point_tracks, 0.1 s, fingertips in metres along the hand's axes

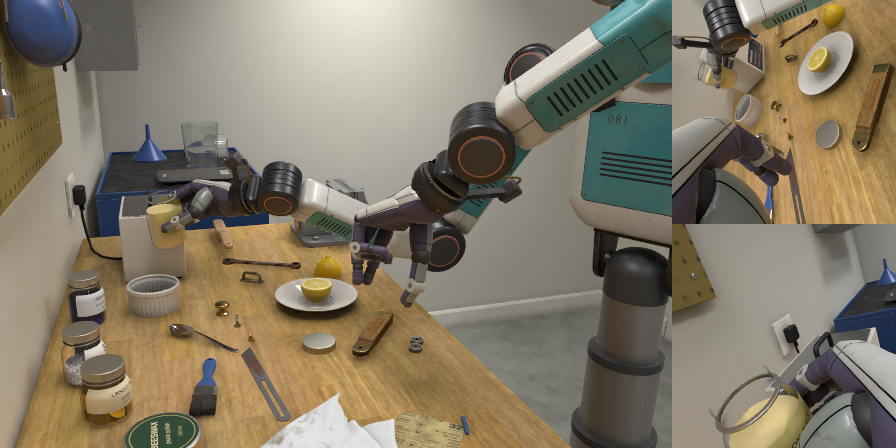R -304 -12 1062, -83 53 -16, -42 -41 81, 53, tips 15 11 123, 20 79 123, 4 79 123, -13 79 119, -27 74 108. L 61 76 751, -21 97 12, 62 23 -75, 66, tips 15 -7 122, 24 -88 123, 7 -88 123, -9 -31 78, -18 -32 71. Camera 445, 1 -96 -28
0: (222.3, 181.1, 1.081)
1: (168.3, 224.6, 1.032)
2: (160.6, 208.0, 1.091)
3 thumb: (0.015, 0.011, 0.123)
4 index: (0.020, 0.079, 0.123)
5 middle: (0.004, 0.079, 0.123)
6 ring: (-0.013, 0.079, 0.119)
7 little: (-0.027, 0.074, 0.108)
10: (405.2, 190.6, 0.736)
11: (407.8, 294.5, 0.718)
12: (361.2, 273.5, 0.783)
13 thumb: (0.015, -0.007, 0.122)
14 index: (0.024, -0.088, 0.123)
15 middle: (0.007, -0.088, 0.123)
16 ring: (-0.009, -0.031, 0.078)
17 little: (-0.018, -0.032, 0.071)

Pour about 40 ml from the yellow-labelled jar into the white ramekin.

0: (222.9, 180.2, 1.081)
1: (167.9, 221.8, 1.039)
2: (161.9, 208.6, 1.087)
3 thumb: (0.017, 0.058, 0.104)
4 index: (0.020, 0.049, 0.117)
5 middle: (0.005, 0.060, 0.118)
6 ring: (-0.012, 0.070, 0.118)
10: (405.5, 190.7, 0.736)
11: (408.1, 294.6, 0.718)
12: (361.3, 273.5, 0.783)
14 index: (0.023, -0.088, 0.124)
